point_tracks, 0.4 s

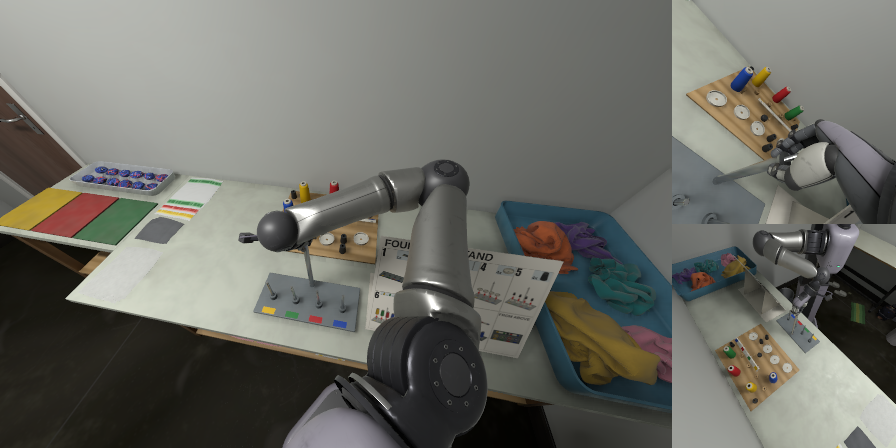R -82 55 582, 0 65 76, 30 -72 63, 6, tips 12 29 104, 19 47 104, 4 49 104, -9 36 47. Base. Head -45 49. Camera 715, 0 -66 -75
0: (297.3, 212.2, 0.492)
1: (301.2, 248.3, 0.574)
2: (305.1, 240.4, 0.590)
3: (0.012, 0.029, 0.104)
4: (0.019, 0.047, 0.104)
5: (0.004, 0.049, 0.104)
6: (-0.009, 0.036, 0.047)
base: (0.000, 0.000, 0.000)
head: (-0.791, 0.849)

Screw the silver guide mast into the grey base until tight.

0: (297.4, 212.2, 0.496)
1: (299.8, 245.4, 0.583)
2: (307.2, 243.0, 0.588)
3: (0.014, 0.052, 0.095)
4: (0.018, 0.039, 0.101)
5: (0.004, 0.037, 0.098)
